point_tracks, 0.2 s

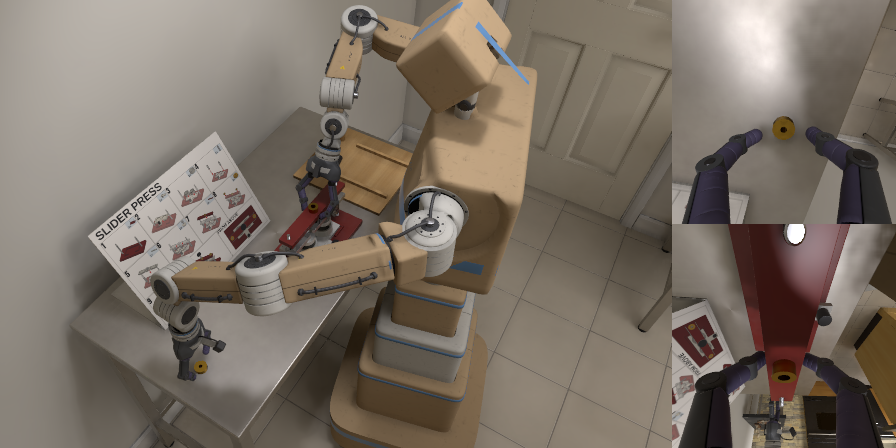R -57 -36 1440, -23 87 43, 85 39 -34, 37, tips 0 -27 146, 0 27 147. L -313 316 1278, 0 65 76, -30 72 -62, 50, tips 0 33 146, 0 -33 147. Base. Camera 1200, 0 -65 -76
0: (323.2, 166.2, 1.388)
1: (303.7, 204.7, 1.450)
2: (322.4, 213.3, 1.430)
3: (0.000, -0.027, 0.146)
4: (0.000, 0.027, 0.147)
10: (187.3, 335.4, 1.187)
11: (190.8, 375.2, 1.256)
12: (204.7, 348.3, 1.300)
13: (0.000, 0.033, 0.146)
14: (0.000, -0.033, 0.147)
base: (0.000, 0.000, 0.000)

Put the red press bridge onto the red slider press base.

0: (323.2, 163.0, 1.381)
1: (301.2, 200.7, 1.446)
2: (325.0, 211.6, 1.421)
3: (0.000, -0.037, 0.146)
4: (0.000, 0.037, 0.147)
10: (188.1, 338.5, 1.196)
11: (192.3, 376.0, 1.268)
12: (204.3, 352.8, 1.306)
13: (0.000, 0.028, 0.146)
14: (0.000, -0.028, 0.147)
